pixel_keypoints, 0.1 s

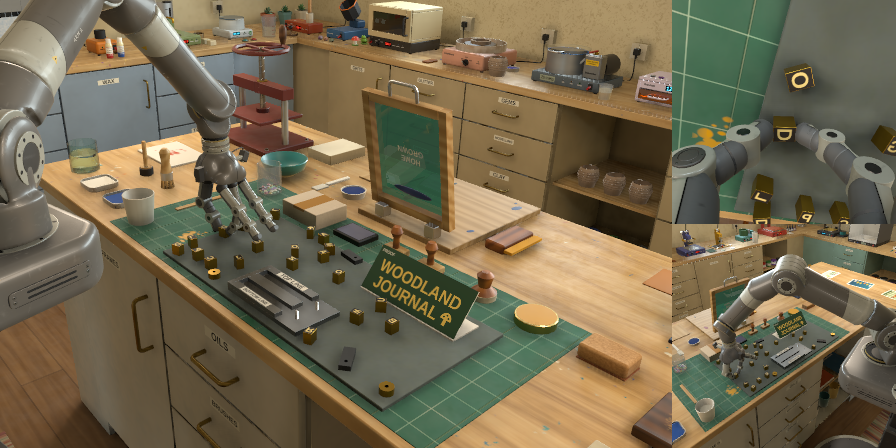R -257 0 1536, 2 92 39, 83 20 -53, 18, tips 0 -21 177, 30 121 160, 0 20 179, -30 125 157. Base. Camera 693, 2 -91 -42

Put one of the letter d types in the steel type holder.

R383424500384497497391500503t500512494i500497502m500480491r500493506 B500500500
